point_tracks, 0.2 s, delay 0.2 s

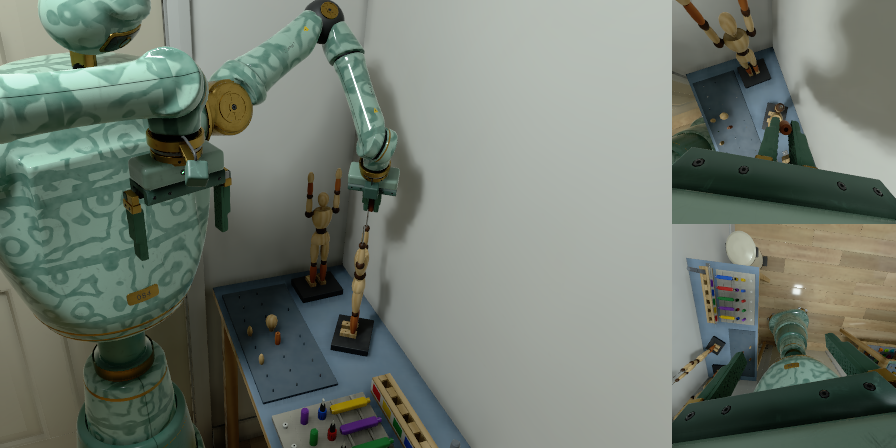R -208 15 792, -7 85 52, -74 30 -60, 110. L 85 -44 1391, 0 60 80, 98 15 -11, 14. Base. Camera 1080, 7 -85 -51
0: (176.0, 153.3, 0.730)
1: (223.2, 219.7, 0.831)
2: (137.1, 249.7, 0.753)
10: (373.2, 170.8, 1.295)
11: (377.4, 205.6, 1.389)
12: (363.3, 203.5, 1.393)
base: (0.000, 0.000, 0.000)

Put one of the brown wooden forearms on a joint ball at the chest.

0: (175.8, 153.2, 0.730)
1: (222.9, 219.6, 0.831)
2: (136.9, 249.6, 0.753)
10: (374.1, 169.3, 1.300)
11: (375.7, 203.7, 1.394)
12: (367.3, 202.4, 1.397)
base: (0.000, 0.000, -0.001)
